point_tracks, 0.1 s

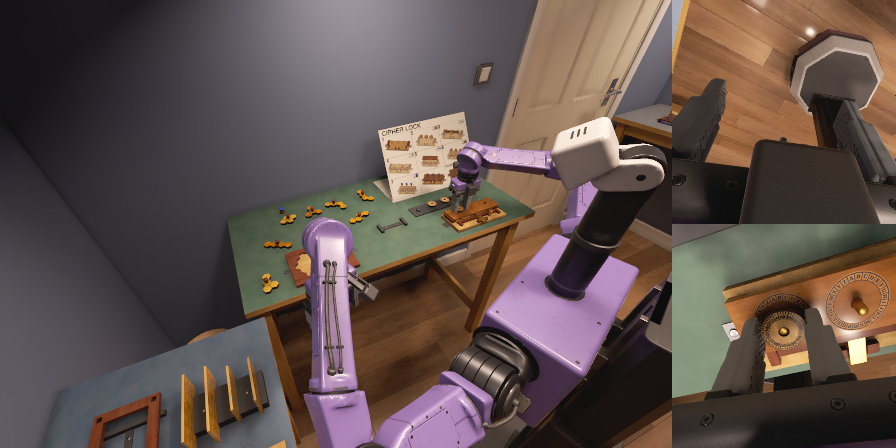R 464 -64 1136, 6 78 63, 96 -22 18, 35. L -3 192 652, 6 78 63, 75 -45 48, 94. Base. Camera 748, -7 -78 -63
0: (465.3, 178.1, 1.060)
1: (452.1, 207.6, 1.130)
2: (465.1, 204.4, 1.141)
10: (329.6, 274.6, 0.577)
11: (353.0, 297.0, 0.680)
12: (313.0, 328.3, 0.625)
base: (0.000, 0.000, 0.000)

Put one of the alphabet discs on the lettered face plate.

0: (464.6, 180.9, 1.067)
1: (455.7, 208.9, 1.141)
2: (460.4, 207.8, 1.144)
10: (329.5, 274.6, 0.577)
11: (352.9, 297.0, 0.680)
12: (312.9, 328.3, 0.625)
